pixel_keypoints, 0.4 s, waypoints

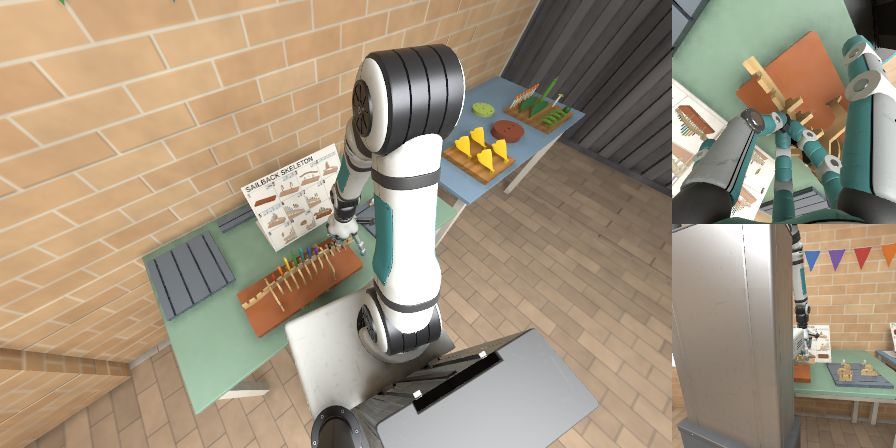R 20 55 884, -2 54 84, -82 48 -33, 3, tips 0 -9 146, 89 -29 145, 5 8 147, -7 8 147, -90 -29 145. Base. Camera 913, 0 -56 -83

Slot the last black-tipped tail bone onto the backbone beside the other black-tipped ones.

R506496508506520505503523509t500513492i501500499m490485488r505492495l500500500
